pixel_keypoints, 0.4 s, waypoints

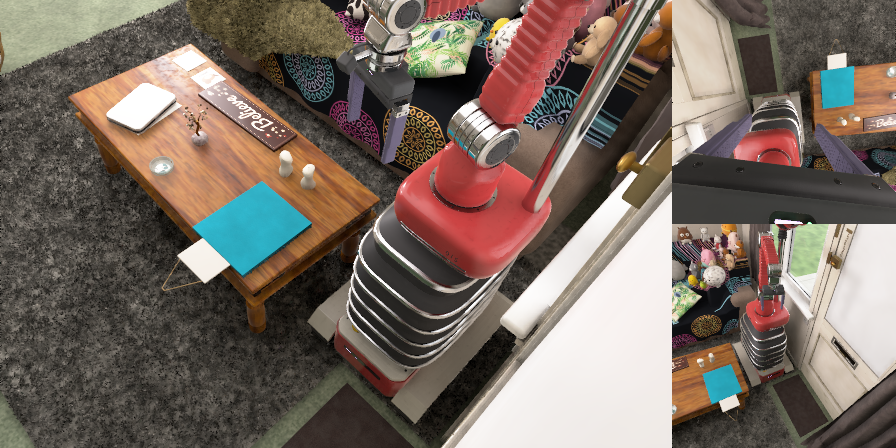R 66 -172 1042, -8 61 79, -49 -71 50, 117. Camera 1871, 7 -60 -80

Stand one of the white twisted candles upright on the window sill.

R516314616516412607500348605
